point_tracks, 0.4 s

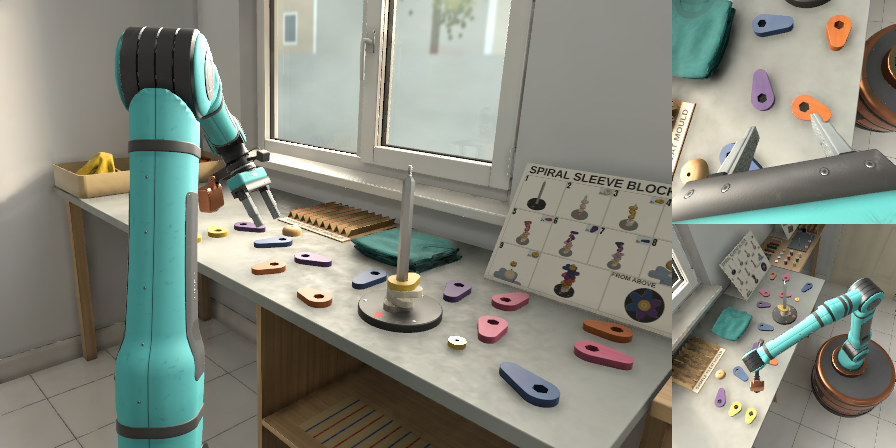R -169 -16 1288, 45 89 5, -38 25 -89, 73. Base. Camera 467, 3 -96 -28
0: (243.7, 172.7, 1.282)
1: (275.3, 212.2, 1.330)
2: (256.4, 221.2, 1.247)
base: (0.000, 0.000, 0.000)

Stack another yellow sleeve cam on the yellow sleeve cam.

0: (222.1, 163.0, 1.403)
1: (249.7, 202.5, 1.432)
2: (222.0, 208.3, 1.364)
